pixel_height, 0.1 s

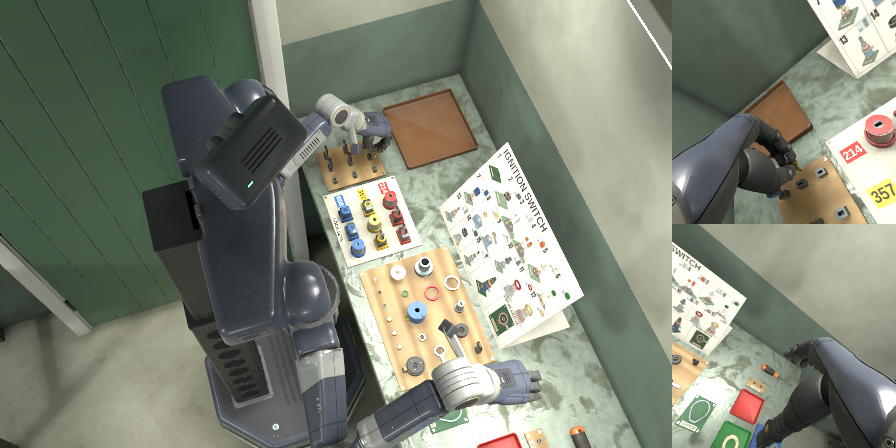R 272 1393 339, 0 100 0, 96 0 29, 96, tips 15 -12 123, 21 106 124, 4 106 125, -13 107 122, -28 104 102. L 74 1740 1075, 0 100 1, -95 1 -30, 1, tips 15 -38 124, 24 -54 125, 7 -54 125, -10 -40 59, -21 -39 53. Base. Camera 1838, -2 90 44, 100 2 0

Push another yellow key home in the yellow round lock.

R496385445500500500500 L381159114500499499499t501490497i499505498m499504497r500499498l500499499 B500500500
